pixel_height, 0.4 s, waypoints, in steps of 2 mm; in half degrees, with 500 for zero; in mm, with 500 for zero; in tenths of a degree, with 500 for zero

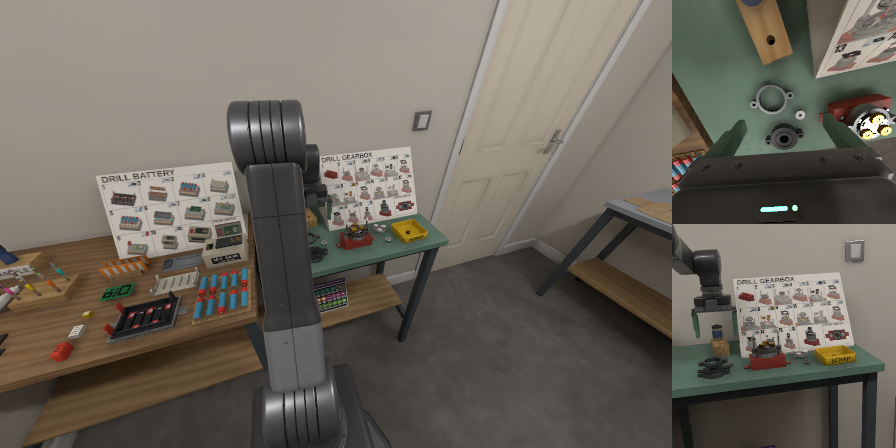R -85 467 671, 1 100 -1, 98 0 18, 110. Base. Camera 1427, 0 59 80, 100 0 0

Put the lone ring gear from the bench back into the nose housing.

R306229450501481500500 B500500500
